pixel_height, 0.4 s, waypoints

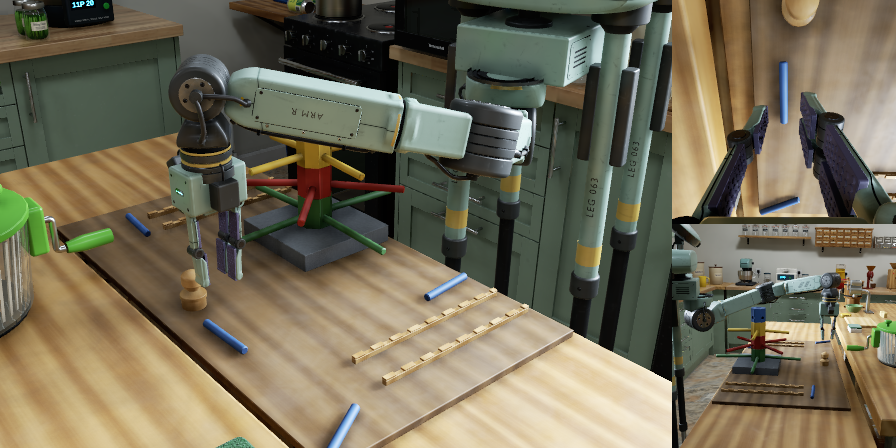R -164 499 924, 0 100 0, 76 0 65, 30. Base. Camera 621, 0 43 90, 100 1 0

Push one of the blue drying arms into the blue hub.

R219318042500499500500 B500500500
